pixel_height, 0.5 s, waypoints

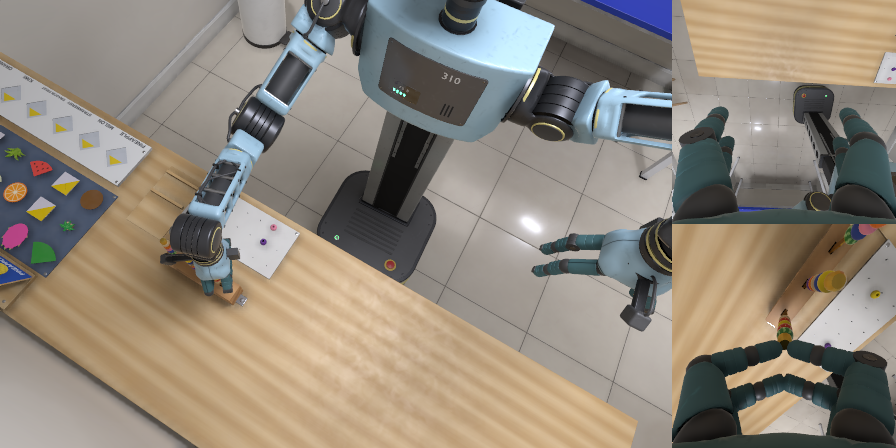R -192 907 249, 0 100 0, -13 0 99, 3, tips 19 -9 109, 19 11 109, -19 5 107, -19 -6 107. L 388 561 148, 0 100 0, -89 0 46, 112, tips 19 66 131, 19 -66 131, -19 -66 131, -19 66 131. Base. Camera 1078, 6 93 37, 100 -6 0

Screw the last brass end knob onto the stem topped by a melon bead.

R220269171500485500508t500495500i500505500m500505500r500495500 L588280518 B500499500
